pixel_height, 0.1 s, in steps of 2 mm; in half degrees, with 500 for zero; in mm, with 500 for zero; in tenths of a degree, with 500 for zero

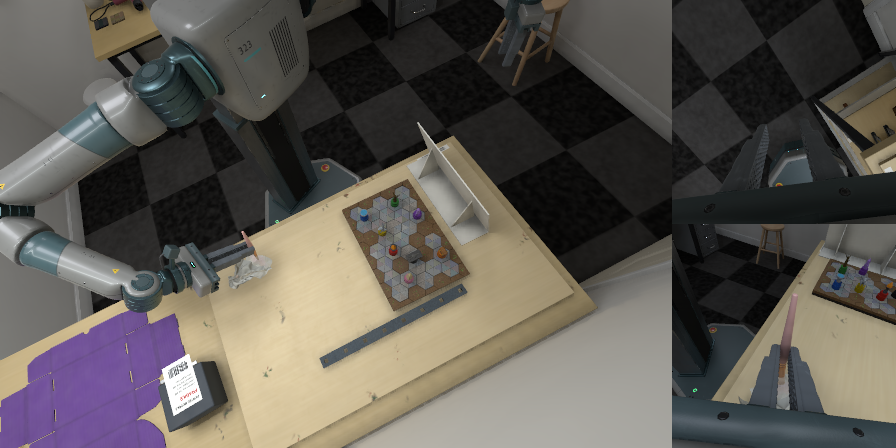R -349 753 258, 59 60 54, 68 -1 -73, 12. L 416 723 824, 0 100 -1, 1 -1 -100, 42. Base. Camera 1700, -13 91 38, 99 14 0

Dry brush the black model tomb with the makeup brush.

R246247477500500500489 L505055489500500500500 B500500500
